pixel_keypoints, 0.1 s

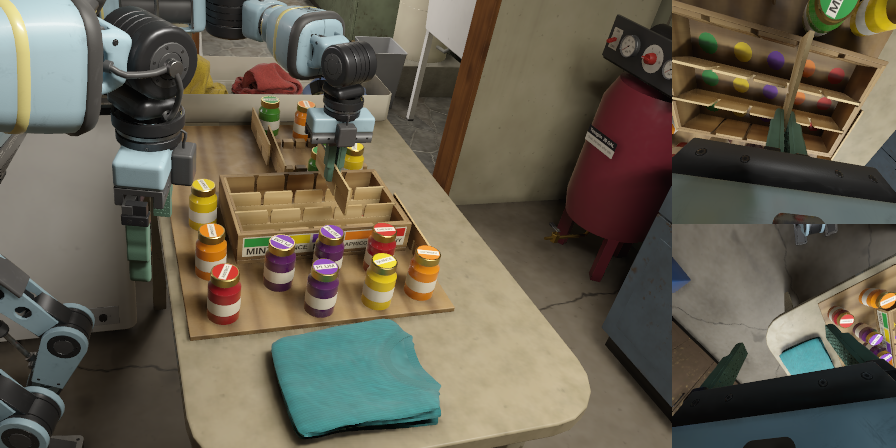R -203 13 709, -13 82 55, -4 -56 83, 110. L -7 -92 1174, -14 82 55, 94 -6 32, 3. Base. Camera 1470, 13 -82 -55

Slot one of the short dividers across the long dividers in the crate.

R314370501 L504342504499432503490433505 B500500500
